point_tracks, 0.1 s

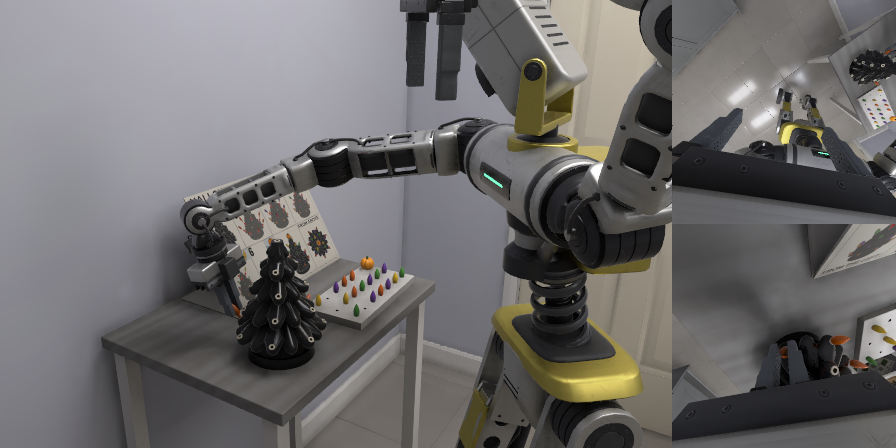R -213 172 1260, 27 89 36, 55 -45 71, 12. L 104 -158 677, 0 94 34, -14 -33 93, 110. Base. Camera 669, 0 -94 -34
0: (212.2, 255.6, 1.216)
1: (226.8, 310.5, 1.248)
2: (237.2, 302.0, 1.271)
10: (434.1, -36.3, 0.636)
11: (413.3, 74.7, 0.737)
12: (446.7, 88.1, 0.616)
base: (0.000, 0.000, 0.000)

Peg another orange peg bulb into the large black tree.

0: (214.3, 258.8, 1.218)
1: (230.8, 312.0, 1.254)
2: (237.3, 306.6, 1.268)
10: (434.2, -36.3, 0.636)
11: (413.3, 74.7, 0.737)
12: (446.8, 88.0, 0.616)
